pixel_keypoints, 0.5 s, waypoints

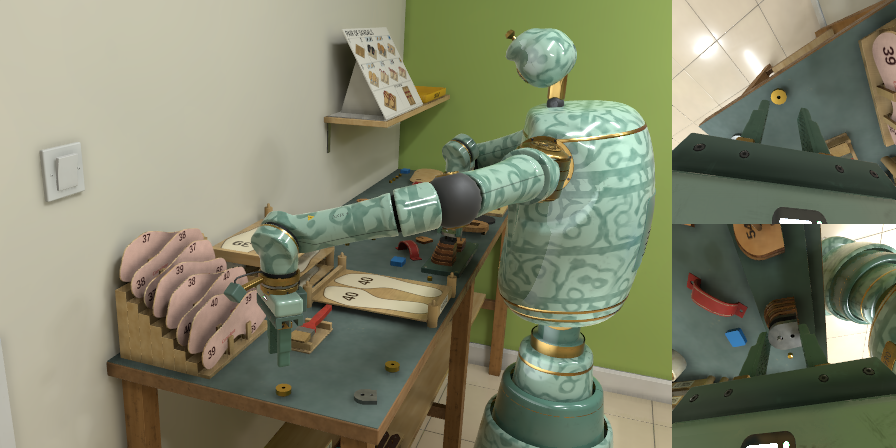R 297 16 1787, -9 95 29, 92 19 -34, 39. L -99 222 1177, -3 95 30, -39 -29 87, 39. Base. Camera 645, 2 -95 -30

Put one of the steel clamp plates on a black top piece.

R615449500597511503624517500 L447640510 B500500500
